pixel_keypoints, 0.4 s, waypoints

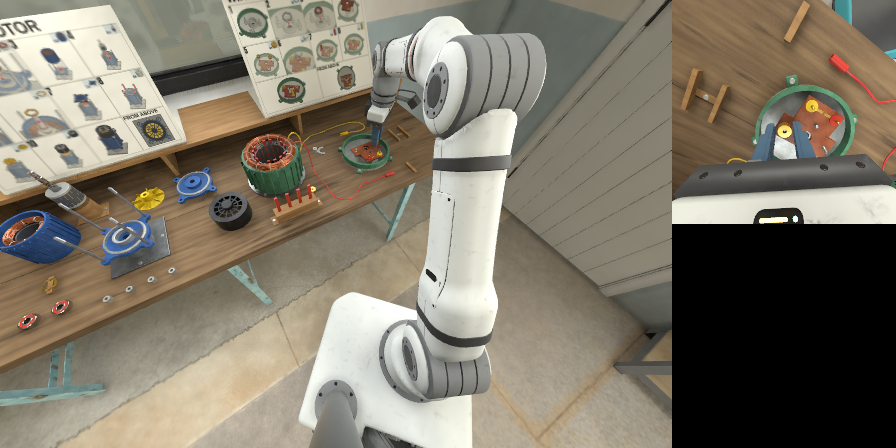R 131 -275 728, 1 54 84, -42 77 -49, 25. Camera 1316, 0 -54 -84

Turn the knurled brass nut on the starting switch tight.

R545318499535367499543378499
